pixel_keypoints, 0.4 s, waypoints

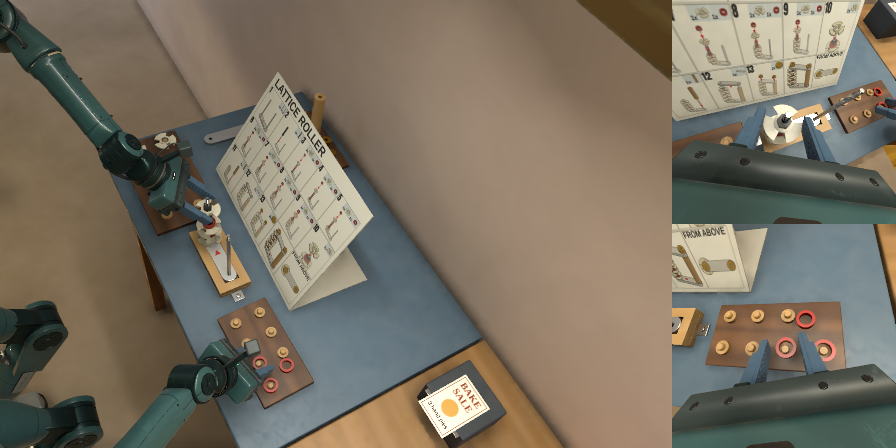R -148 265 1145, 40 4 91, 70 63 -34, 39. L -264 -34 1211, 60 46 65, 1 82 -58, 51. Base. Camera 1131, 13 -58 -81

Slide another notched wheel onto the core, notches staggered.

R387721501 L326447527370507528373472522 B500500500
